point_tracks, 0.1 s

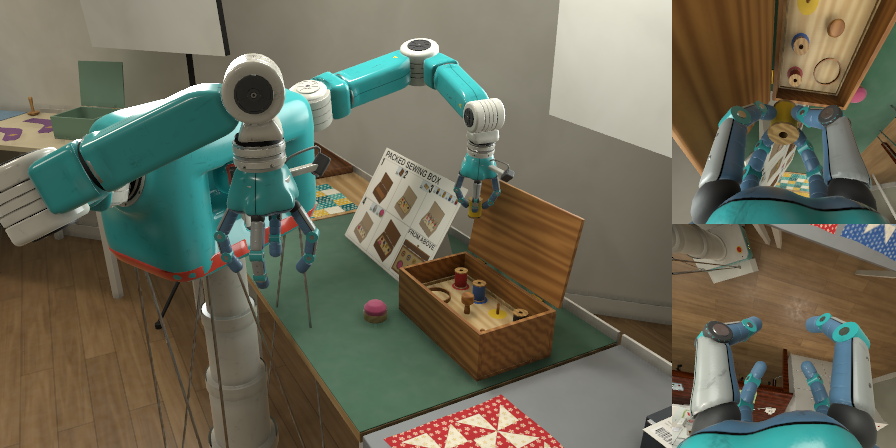R -82 48 771, 4 92 40, -9 40 -91, 65, tips 0 -40 123, 39 0 123, 0 39 123, -40 0 123. L 321 -48 1450, 3 86 51, -23 50 -83, 26, tips 0 20 123, 20 0 123, 0 -20 123, -20 0 123. Base. Camera 825, -3 -92 -40
0: (260.0, 168.8, 0.723)
1: (274.4, 247.0, 0.810)
2: (261.1, 278.7, 0.732)
3: (0.000, -0.040, 0.123)
4: (0.039, 0.000, 0.123)
5: (0.000, 0.039, 0.123)
6: (-0.040, 0.000, 0.123)
10: (479.0, 154.7, 1.389)
11: (474.0, 207.1, 1.431)
12: (474.9, 197.6, 1.469)
13: (0.000, 0.020, 0.123)
14: (0.020, 0.000, 0.123)
15: (0.000, -0.020, 0.123)
16: (-0.020, 0.000, 0.123)
base: (0.000, 0.000, 0.000)

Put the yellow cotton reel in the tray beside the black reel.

0: (260.2, 168.7, 0.723)
1: (274.6, 246.9, 0.810)
2: (261.3, 278.5, 0.732)
4: (0.040, 0.000, 0.123)
6: (-0.039, 0.000, 0.123)
10: (485.9, 176.0, 1.366)
11: (480.6, 227.1, 1.414)
12: (482.7, 220.3, 1.440)
13: (0.000, 0.006, 0.117)
14: (0.003, 0.000, 0.114)
15: (0.001, 0.002, 0.112)
16: (0.001, 0.000, 0.113)
